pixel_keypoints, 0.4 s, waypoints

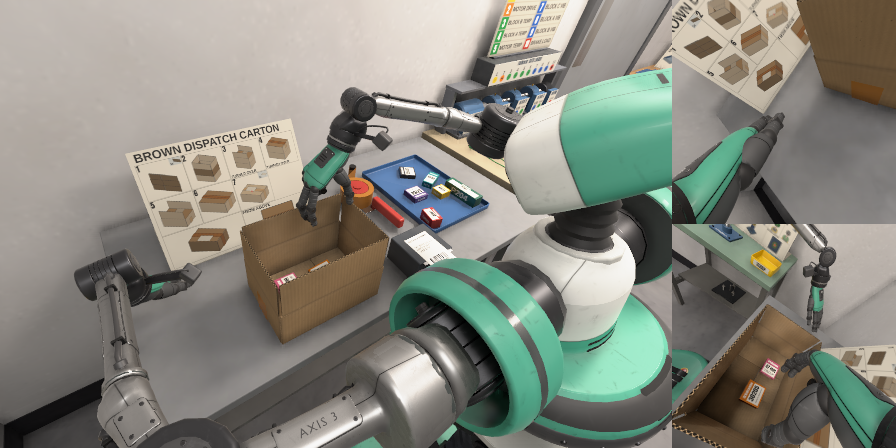R -12 -33 740, 14 71 69, -85 45 -28, 80, tips 15 0 124, 24 94 126, 7 94 126, -10 40 66, -21 39 60. L -333 192 668, -3 88 47, 22 47 -86, 30, tips 55 -104 74, 27 -144 97, 5 -153 102, -17 -145 97, -39 -123 85. Base. Camera 692, 7 -74 -66

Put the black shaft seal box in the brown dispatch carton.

R520349630545413593503427620t500499500i500501500m500500500r500500500l501500500 L316570501327659500332632500t500500501i500501501r500500500l500500500 B500500500
